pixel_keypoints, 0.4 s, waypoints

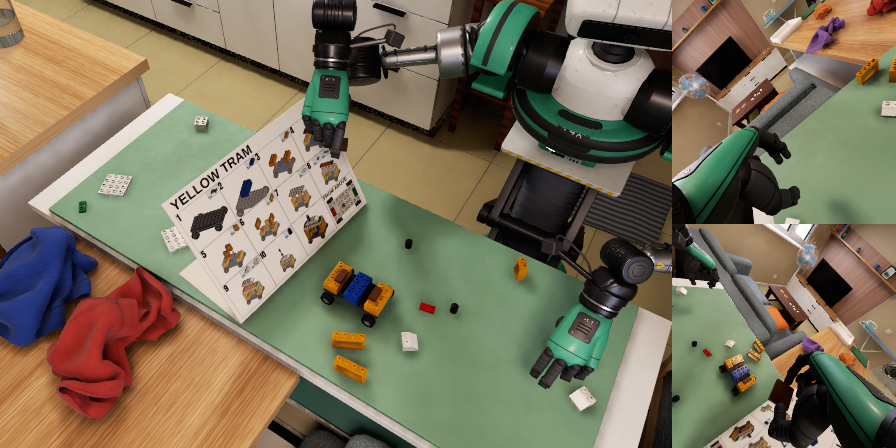R 1 -139 985, 0 61 79, -11 78 -61, 16, tips 18 25 107, 18 67 108, 6 45 63, -10 43 56, -22 42 51. L 358 234 928, -1 62 78, 59 -63 50, 39, tips 15 -20 125, 24 -74 126, 6 -74 126, -10 -40 66, -21 -39 59. Base. Camera 1017, 0 -62 -78

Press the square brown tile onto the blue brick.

R504338516504407510503419519t500509496i501491496m500499501r500500500l500500500 L734655500715687499703724502t500499499i500500500m500500499r500500499l500500500 B500500500
